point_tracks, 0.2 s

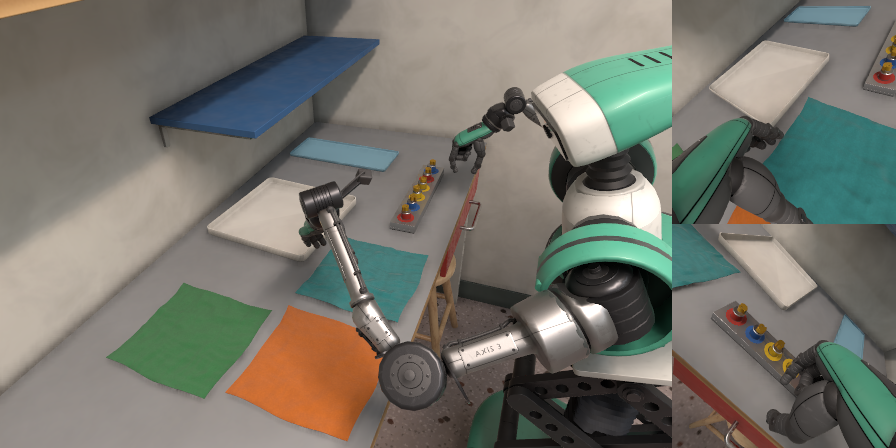R 361 -154 1332, 5 83 55, -97 -9 21, 20, tips 15 22 124, 15 71 125, 7 43 74, -10 40 66, -22 39 60. L 7 53 1032, 38 73 57, 50 36 -79, 96, tips 15 12 123, 21 -106 124, 4 -106 125, -12 -107 122, -28 -104 102. Base. Camera 760, -5 -83 -56
0: (468.3, 127.6, 1.265)
1: (471.1, 168.4, 1.327)
2: (456.5, 167.5, 1.336)
3: (0.015, 0.022, 0.124)
4: (0.015, 0.071, 0.125)
5: (0.007, 0.043, 0.074)
6: (-0.010, 0.040, 0.066)
7: (-0.022, 0.039, 0.060)
10: (316.1, 206.1, 0.963)
11: (352.4, 258.6, 0.986)
12: (325.4, 237.1, 1.078)
13: (0.015, 0.012, 0.123)
14: (0.021, -0.106, 0.124)
15: (0.004, -0.106, 0.125)
16: (-0.012, -0.107, 0.122)
17: (-0.028, -0.104, 0.102)
base: (0.000, 0.000, 0.000)

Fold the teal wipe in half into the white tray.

0: (468.3, 127.6, 1.265)
1: (471.2, 168.4, 1.327)
2: (456.4, 167.5, 1.336)
4: (0.014, 0.071, 0.125)
6: (-0.010, 0.040, 0.065)
7: (-0.021, 0.039, 0.060)
10: (323.7, 206.5, 0.947)
11: (359.0, 259.3, 0.978)
12: (320.5, 243.0, 1.055)
